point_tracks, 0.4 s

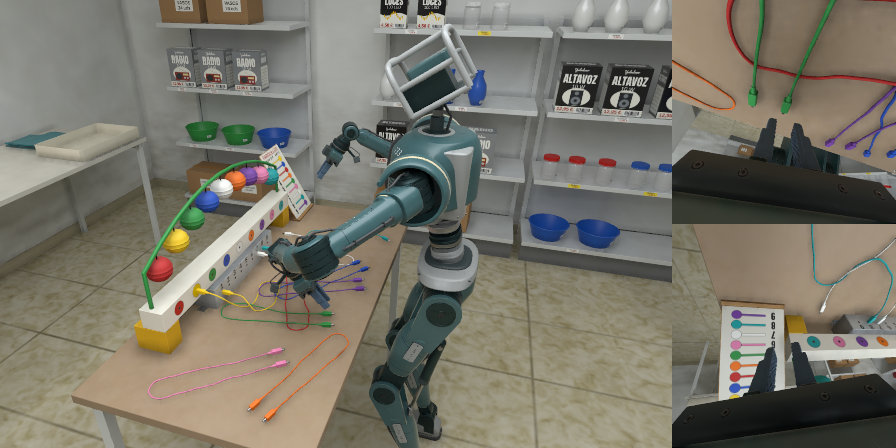R -61 -198 1875, -56 75 35, 7 46 -89, 22. L -32 227 1386, 58 73 38, 0 -46 89, 22. Base. Camera 890, -1 -89 -46
0: (336.5, 148.7, 1.834)
1: (319.3, 171.3, 1.894)
2: (319.8, 175.1, 1.856)
10: (299.3, 272.2, 1.341)
11: (324.2, 296.0, 1.405)
12: (323.9, 304.7, 1.368)
base: (0.000, 0.000, 0.000)

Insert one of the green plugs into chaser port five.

0: (336.5, 148.8, 1.834)
1: (319.3, 171.3, 1.894)
2: (319.8, 175.1, 1.856)
10: (300.0, 281.4, 1.357)
11: (324.4, 307.1, 1.410)
12: (324.1, 311.3, 1.392)
